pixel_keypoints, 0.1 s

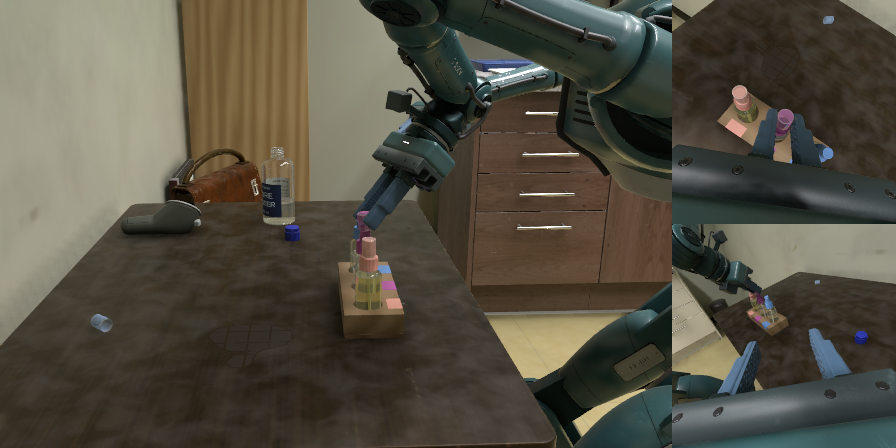R 144 -153 1211, -50 48 -72, -85 -14 50, 58. L 43 -10 901, -61 79 -8, -43 -25 87, 17. Base. Camera 1111, 0 -96 -29

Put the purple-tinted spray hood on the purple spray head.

L585387501525487498536496504 B500500500
